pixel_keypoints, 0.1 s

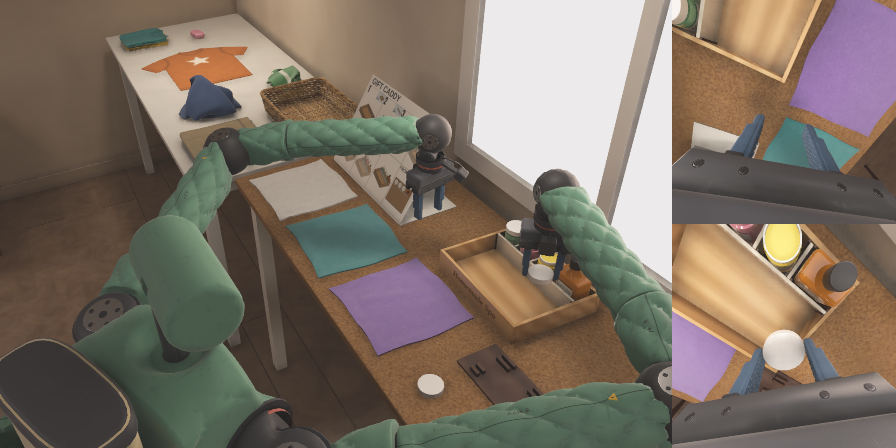R 447 103 1386, 4 81 58, 96 13 -24, 54. L 226 -36 1560, 4 81 59, -82 37 -44, 54. Base. Camera 1057, -4 -81 -59

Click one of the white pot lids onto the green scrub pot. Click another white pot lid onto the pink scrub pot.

R701483529678545527708551529 L582416497569486499591473495 B500500500
